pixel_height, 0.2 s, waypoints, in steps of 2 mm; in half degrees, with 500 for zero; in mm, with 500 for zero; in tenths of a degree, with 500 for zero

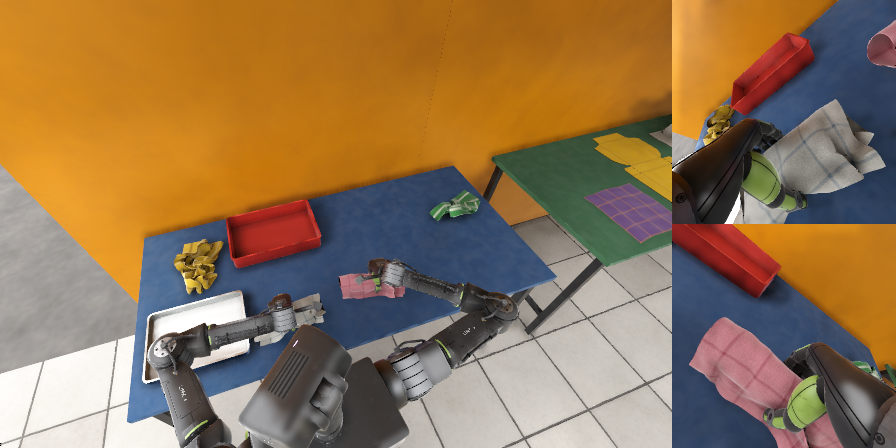R 125 1015 630, -1 100 0, -20 -1 98, 47, tips 18 8 124, 21 73 125, 4 66 127, -12 67 121, -28 68 109. L -179 1031 504, 0 100 0, 33 0 -94, 80, tips 16 3 124, 21 -93 125, 3 -92 125, -13 -90 121, -28 -89 109. Base. Camera 1909, -1 74 67, 100 2 0

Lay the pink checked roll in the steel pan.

R374280447500499501486t499526497i500489498m500488495r500498500l500500500 L288314439500500500485t499475501i500512501m500509499r500504500l500500500 B501517497
